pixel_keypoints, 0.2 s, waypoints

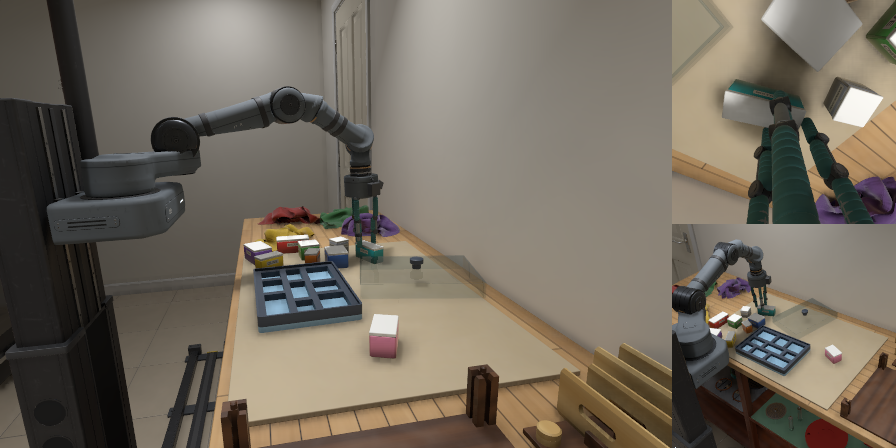R 84 49 1237, 6 97 23, -100 7 -3, 42. Base. Camera 396, -3 -97 -23

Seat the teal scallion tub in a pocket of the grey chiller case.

R526455497535513497517514496 B500500500
